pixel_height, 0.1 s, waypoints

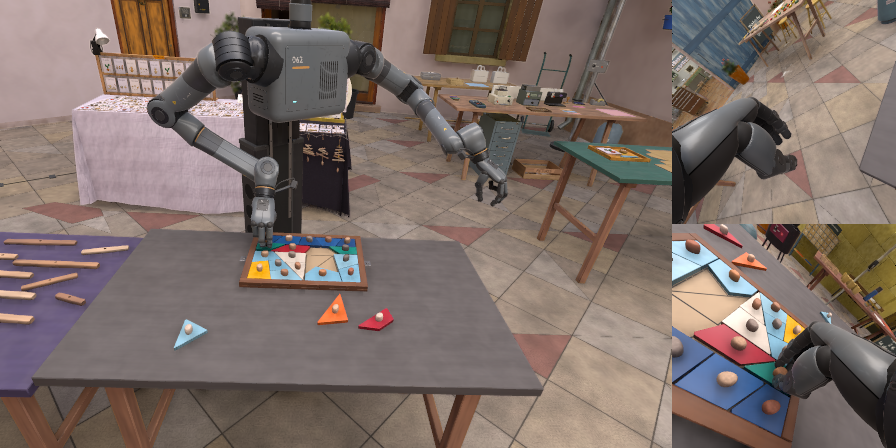R -173 634 995, -1 100 0, 0 0 -100, 8, tips 17 32 124, 24 57 125, 6 56 124, -13 42 57. L 548 523 1156, 1 100 -1, -85 1 53, 27, tips 17 -25 123, 25 -68 125, 6 -69 125, -13 -40 67. Base. Camera 674, 3 49 87, 100 -6 0

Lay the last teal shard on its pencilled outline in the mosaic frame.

R267241035500498501492t502516495i499491497m500495498r500499501 L486199151500502500500t500500500i500499500m500499500r500500499 B500500500
